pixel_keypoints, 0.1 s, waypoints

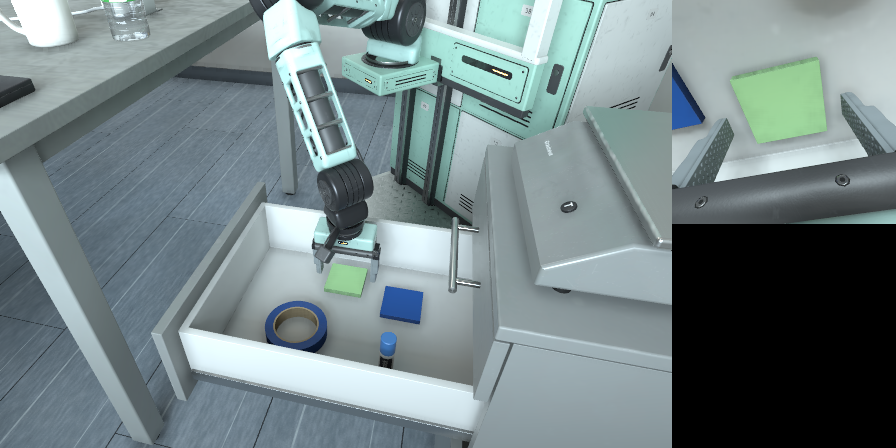R 21 95 896, 3 72 69, -97 -14 19, 100. Camera 656, 0 -79 -61

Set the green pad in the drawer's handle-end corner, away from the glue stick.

R508514509537582508481568508
